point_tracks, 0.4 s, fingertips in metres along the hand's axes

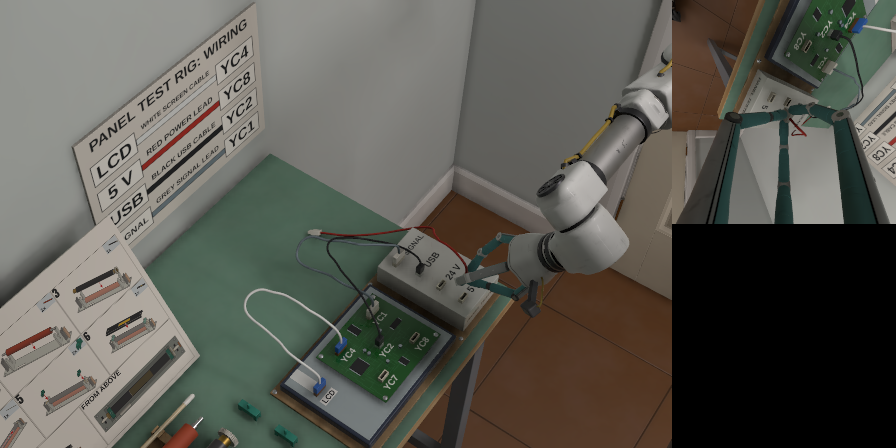R 221 91 1638, -48 23 85, -64 -75 -16, 7, tips 0 -1 198, 13 7 199, -13 7 199. Base. Camera 1437, 0 -63 -78
0: (515.3, 263.7, 1.537)
1: (474.3, 284.4, 1.640)
2: (464.1, 272.2, 1.636)
3 thumb: (0.000, -0.001, 0.198)
4 index: (0.013, 0.007, 0.199)
5 middle: (-0.013, 0.007, 0.199)
base: (0.000, 0.000, 0.000)

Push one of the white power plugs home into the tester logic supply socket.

0: (516.7, 269.9, 1.538)
1: (475.4, 289.8, 1.641)
2: (465.9, 278.5, 1.638)
3 thumb: (0.000, 0.002, 0.196)
4 index: (-0.012, 0.001, 0.190)
5 middle: (0.012, 0.002, 0.189)
